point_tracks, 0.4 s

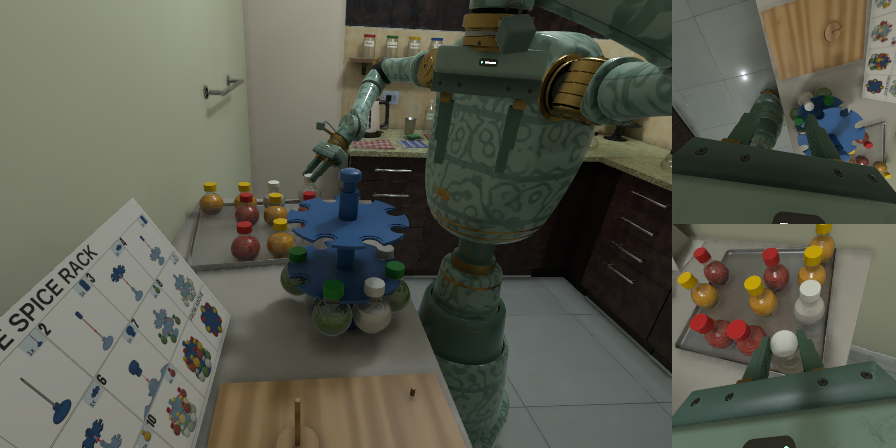R -82 -153 1232, -65 75 -12, -57 -38 73, 35. L 163 -81 471, -5 90 43, -93 -20 31, 60. Base. Camera 510, 4 -90 -42
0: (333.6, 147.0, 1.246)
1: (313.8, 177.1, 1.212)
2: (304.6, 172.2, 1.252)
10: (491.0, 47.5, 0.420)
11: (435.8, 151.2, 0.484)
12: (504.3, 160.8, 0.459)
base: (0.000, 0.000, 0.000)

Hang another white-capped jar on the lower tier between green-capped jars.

0: (334.3, 122.4, 1.186)
1: (313.7, 153.3, 1.152)
2: (305.2, 149.8, 1.184)
10: (491.4, 47.5, 0.420)
11: (436.0, 151.3, 0.484)
12: (504.6, 160.9, 0.459)
